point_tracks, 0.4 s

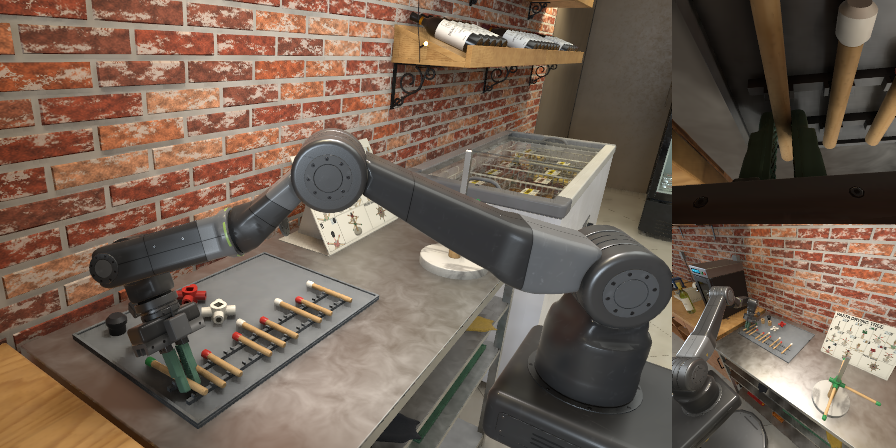R -248 265 819, 36 93 4, 59 -26 76, 11. Base. Camera 577, 5 -94 -35
0: (161.0, 314.4, 0.814)
1: (179.8, 385.3, 0.807)
2: (194.8, 376.1, 0.831)
base: (0.000, 0.000, 0.000)

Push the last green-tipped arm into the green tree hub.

0: (159.9, 297.4, 0.803)
1: (181.5, 367.5, 0.800)
2: (191.5, 361.8, 0.815)
